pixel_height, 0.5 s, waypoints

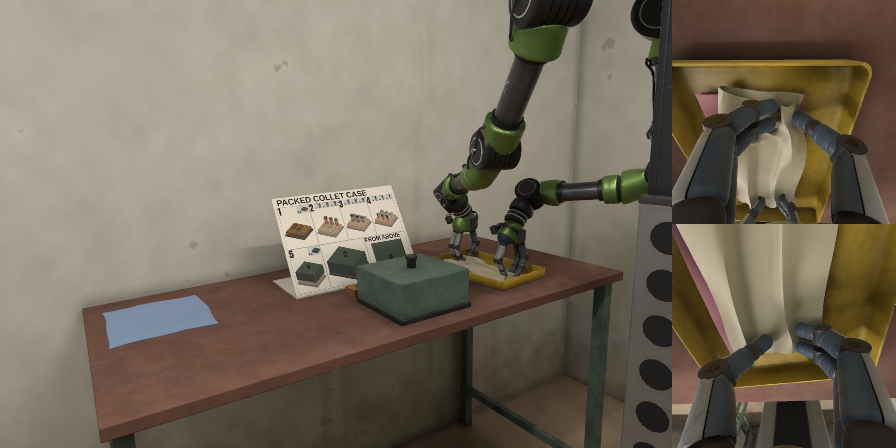R 491 450 1390, -3 100 -2, 88 3 48, 24, tips 0 -21 145, 12 20 146, -12 20 146. L 405 449 1570, -2 100 -2, 89 3 46, 16, tips 0 18 145, 12 -15 146, -12 -16 146. Base. Camera 474, -1 20 98, 100 4 0

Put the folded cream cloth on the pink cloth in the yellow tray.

R509269031500500500503t500501500i500502501m500503502 L464253033500500500498t500500500i500502500m500502500 B500500500
